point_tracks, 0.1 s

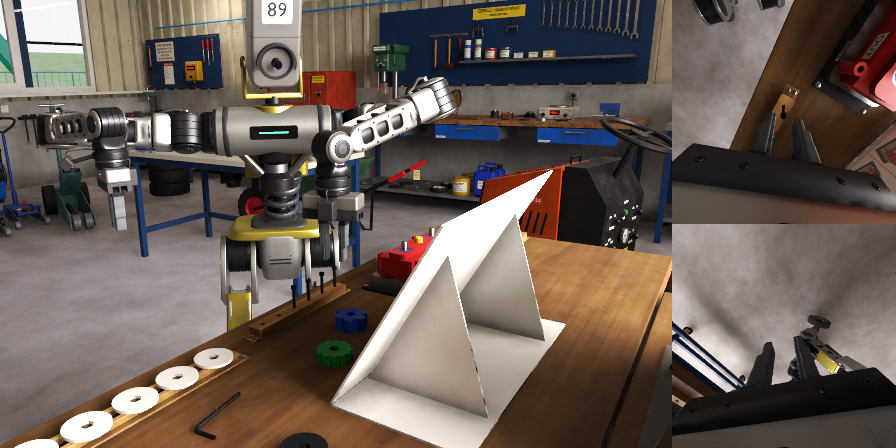R -458 -2 1171, 2 97 24, -53 -19 82, 28. L -3 59 1085, 2 97 25, 94 7 -34, 24. Base. Camera 412, -2 -97 -25
0: (111.1, 165.5, 1.142)
1: (120.5, 224.3, 1.151)
2: (115.7, 219.9, 1.190)
10: (332.1, 192.7, 1.055)
11: (344.0, 253.9, 1.078)
12: (322.8, 251.9, 1.092)
base: (0.000, 0.000, 0.000)

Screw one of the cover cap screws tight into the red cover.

0: (111.0, 165.6, 1.141)
1: (120.4, 224.3, 1.151)
2: (115.6, 220.0, 1.190)
10: (332.0, 200.5, 1.059)
11: (344.1, 261.2, 1.081)
12: (323.0, 259.2, 1.096)
